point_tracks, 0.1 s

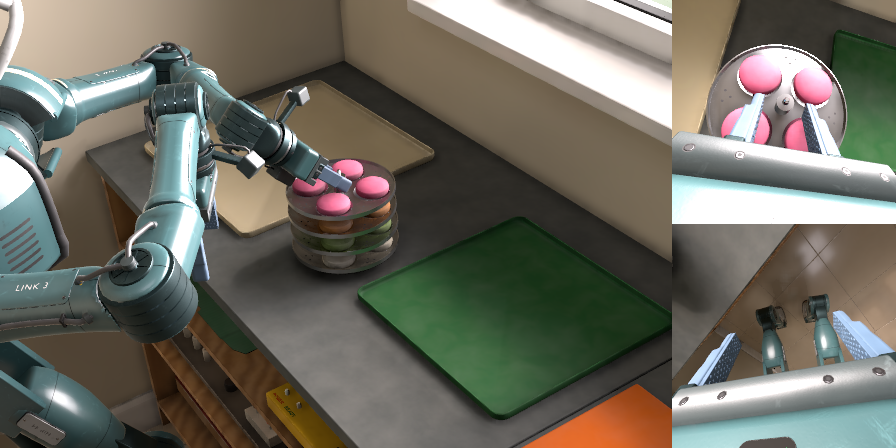R -176 29 1482, 9 83 55, -1 56 -83, 110. L -4 -75 1761, 65 33 69, 55 42 -72, 46. Base. Camera 1824, -9 -83 -55
0: (190.0, 168.2, 1.415)
1: (209.6, 217.7, 1.536)
2: (198.7, 273.3, 1.428)
10: (281.2, 147.6, 1.679)
11: (343.7, 184.5, 1.737)
12: (321.0, 168.2, 1.785)
base: (0.000, 0.000, 0.000)

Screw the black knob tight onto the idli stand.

0: (189.8, 168.2, 1.415)
1: (209.5, 217.7, 1.536)
2: (198.6, 273.3, 1.428)
10: (265.6, 132.8, 1.669)
11: (327.8, 172.0, 1.728)
12: (305.1, 156.1, 1.776)
